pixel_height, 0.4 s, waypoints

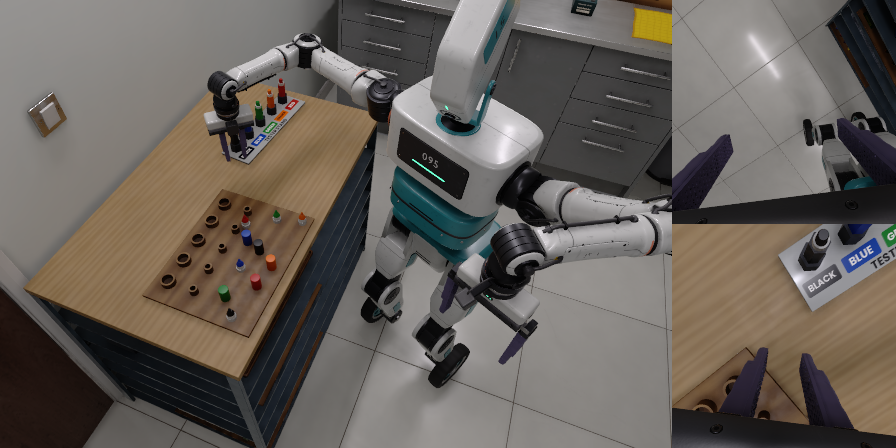R -291 1010 1087, -2 100 7, 93 0 37, 39. L 272 821 410, 0 100 0, -67 0 74, 128. Base. Camera 1129, 1 78 63, 100 -1 0

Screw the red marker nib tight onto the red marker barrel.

R239185105495557500500 L474329308 B500500500
